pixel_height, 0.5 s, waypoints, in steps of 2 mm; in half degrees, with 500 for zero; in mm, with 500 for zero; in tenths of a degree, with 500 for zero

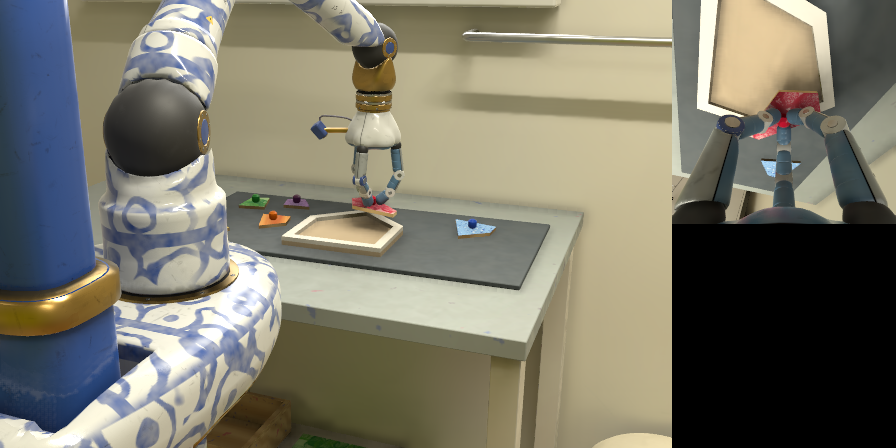R 57 391 1337, -2 100 0, 48 1 88, 9, tips 0 -13 146, 10 6 146, -11 6 146. Base. Camera 1240, 0 31 95, 100 1 0

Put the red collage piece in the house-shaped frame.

R367200419501499500491t500514493i483491490m518490489 B500500500
